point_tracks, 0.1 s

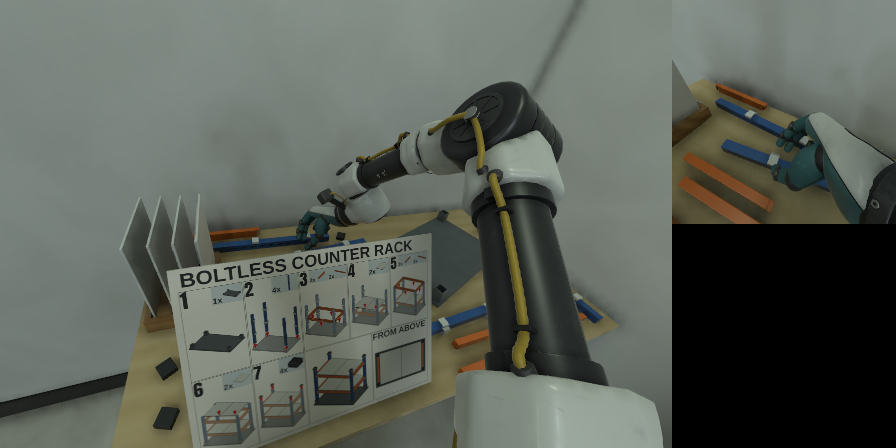R -82 45 722, -52 79 34, -43 -58 69, 27, tips 15 26 124, 24 68 125, 6 67 125, -10 40 66, -22 39 60. Base. Head -42 28. Camera 547, 13 -79 -59
0: (327.0, 203.4, 0.681)
1: (307.3, 245.3, 0.706)
2: (301.2, 234.4, 0.738)
3: (0.015, 0.026, 0.124)
4: (0.024, 0.068, 0.125)
5: (0.006, 0.067, 0.125)
6: (-0.010, 0.040, 0.066)
7: (-0.022, 0.039, 0.060)
base: (0.000, 0.000, 0.000)
head: (-0.740, 0.486)

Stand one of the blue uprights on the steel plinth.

0: (337.4, 201.3, 0.698)
1: (317.5, 242.1, 0.723)
2: (311.1, 231.6, 0.755)
4: (0.023, 0.068, 0.125)
5: (0.006, 0.068, 0.125)
7: (-0.021, 0.039, 0.060)
